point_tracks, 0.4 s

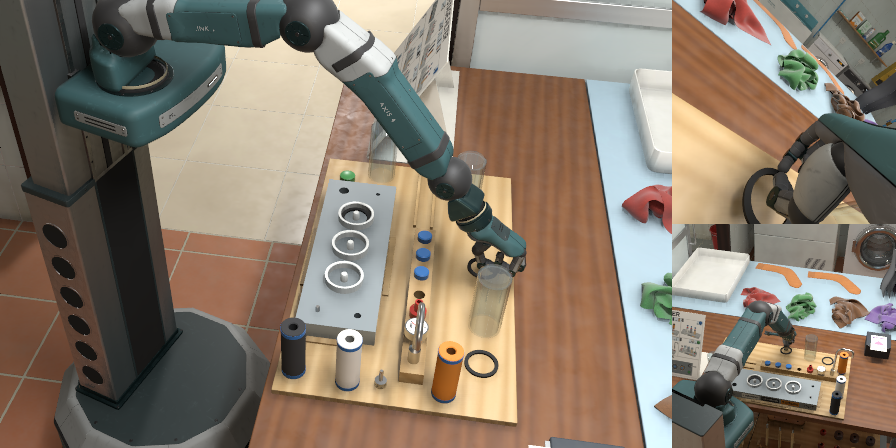R 301 94 1508, -3 75 66, 95 23 -23, 0, tips 17 35 107, 19 51 108, 7 45 63. Base. Camera 1096, 3 -75 -66
0: (507.6, 225.6, 1.428)
1: (491.5, 272.4, 1.510)
2: (502.1, 275.1, 1.506)
3: (0.017, 0.035, 0.107)
4: (0.019, 0.051, 0.108)
5: (0.007, 0.045, 0.063)
base: (0.000, 0.000, 0.000)

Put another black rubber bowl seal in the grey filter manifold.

0: (468.0, 207.5, 1.416)
1: (456.1, 256.5, 1.497)
2: (466.7, 259.0, 1.492)
3: (0.018, 0.040, 0.104)
4: (0.020, 0.047, 0.106)
